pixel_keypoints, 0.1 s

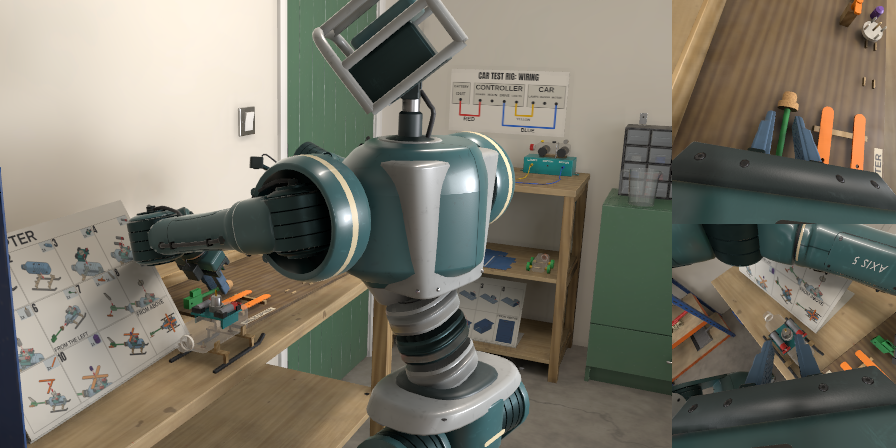R -170 41 1353, -60 77 -20, -56 -23 80, 29. L -268 142 1656, 28 67 68, 87 12 -47, 25. Base. Camera 1423, 2 -97 -24

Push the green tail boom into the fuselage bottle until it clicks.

R448458500 L360541500386593503378590497 B500500500
